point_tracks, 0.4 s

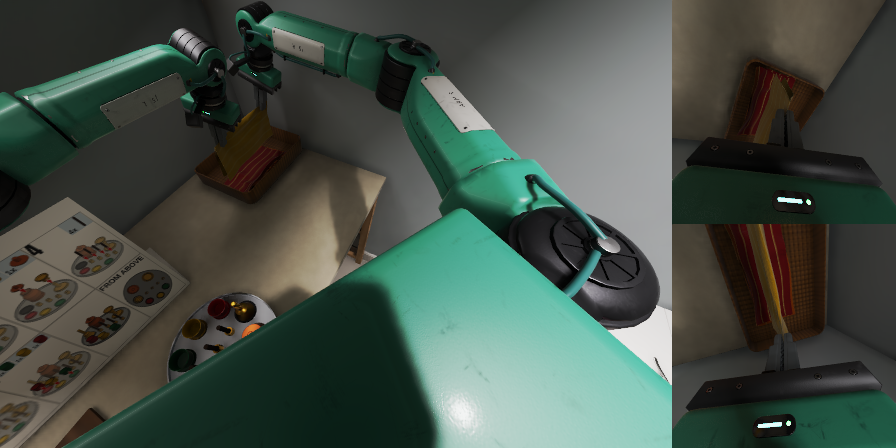R -234 -373 699, -25 41 87, -87 -50 -2, 2. L -310 -224 602, -26 41 87, -94 -31 -13, 2. Base. Head -32 57. Camera 1361, 0 -54 -84
0: (258.2, 63.8, 0.594)
1: (263.1, 105.4, 0.699)
2: (256.9, 101.8, 0.699)
10: (209.3, 99.9, 0.497)
11: (215.5, 138.2, 0.601)
12: (223.7, 141.2, 0.604)
base: (0.000, 0.000, 0.000)
head: (-0.555, 0.996)

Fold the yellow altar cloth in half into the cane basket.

0: (251.6, 67.7, 0.624)
1: (253.5, 105.0, 0.729)
2: (248.1, 101.3, 0.727)
10: (203.5, 102.2, 0.529)
11: (206.7, 135.9, 0.630)
12: (214.1, 138.7, 0.635)
